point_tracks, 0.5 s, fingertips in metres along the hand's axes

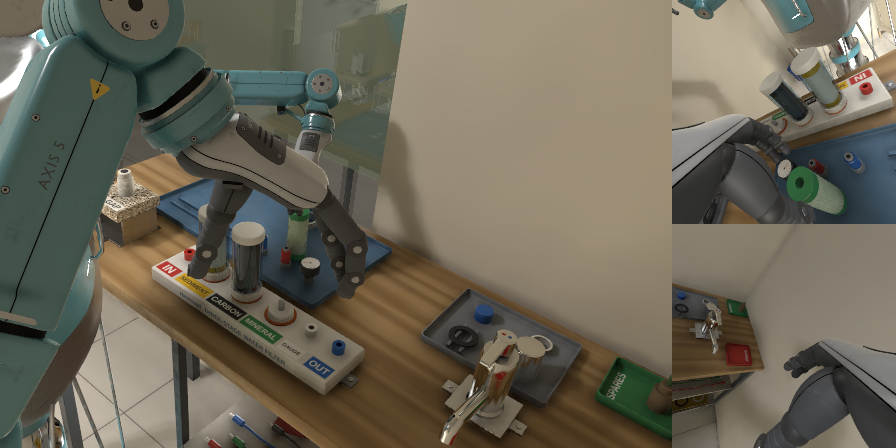R -51 37 503, -10 84 53, 99 7 7, 96, tips 15 -12 123, 21 106 124, 4 106 125. L -73 -49 1244, -10 84 53, 14 -51 85, 63, tips 15 -8 125, 24 -86 125, 6 -86 125. Base. Camera 771, 10 -84 -53
0: (279.5, 132.4, 0.438)
1: (198.9, 264.3, 0.498)
2: (343.2, 273.7, 0.507)
3 thumb: (0.015, -0.012, 0.123)
4 index: (0.021, 0.106, 0.124)
5 middle: (0.004, 0.106, 0.125)
10: (302.9, 143.3, 1.181)
11: (302.5, 188.5, 1.279)
12: (294.5, 208.5, 1.209)
13 thumb: (0.015, -0.008, 0.125)
14 index: (0.024, -0.086, 0.125)
15 middle: (0.006, -0.086, 0.125)
base: (0.000, 0.000, 0.000)

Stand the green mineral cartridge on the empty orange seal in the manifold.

0: (279.4, 132.9, 0.439)
1: (198.8, 264.6, 0.498)
2: (343.1, 274.1, 0.507)
10: (302.6, 151.9, 1.190)
11: (301.9, 197.0, 1.285)
12: (294.7, 215.3, 1.222)
13 thumb: (0.015, -0.011, 0.125)
14 index: (0.024, -0.080, 0.125)
15 middle: (0.006, -0.080, 0.125)
